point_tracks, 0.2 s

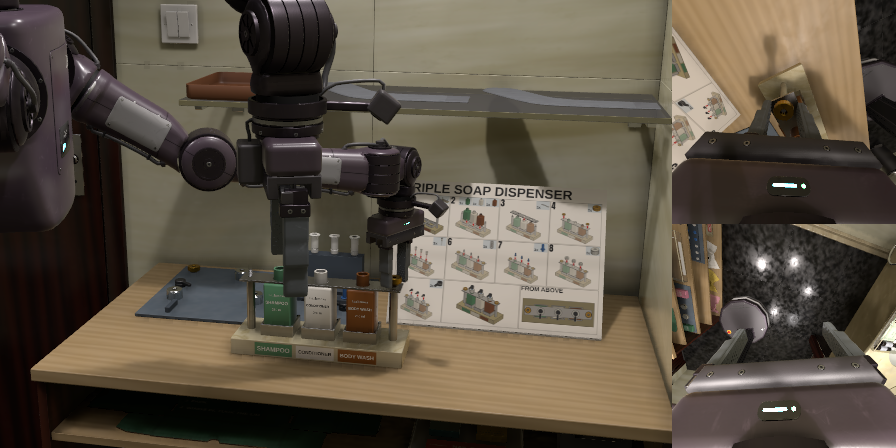R -44 34 877, -1 96 28, 15 28 -95, 110. L 106 97 1714, -1 96 27, -66 20 -73, 36. Base. Camera 721, 1 -96 -28
0: (286.6, 131.9, 0.844)
1: (280.3, 239.4, 0.939)
2: (295.1, 283.7, 0.815)
10: (395.2, 212.6, 1.681)
11: (383.8, 280.5, 1.693)
12: (402.8, 273.1, 1.734)
base: (0.000, 0.000, 0.000)

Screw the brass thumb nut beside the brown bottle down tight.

0: (286.6, 131.3, 0.844)
1: (280.4, 238.9, 0.939)
2: (295.1, 283.0, 0.815)
10: (395.4, 212.5, 1.681)
11: (390.7, 281.5, 1.687)
12: (396.8, 271.8, 1.740)
